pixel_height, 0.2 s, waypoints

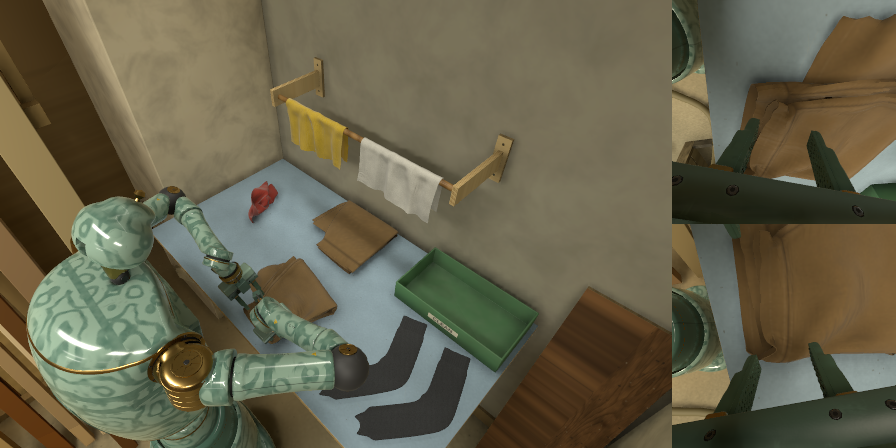R -204 1090 645, -3 94 35, 70 -23 68, 54. L -296 1090 758, 35 94 -5, 70 -22 68, 54. Base. Camera 1158, -2 70 71, 100 2 0

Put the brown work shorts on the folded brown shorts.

R276325095495500503501 L249293095497500505502 B500500500
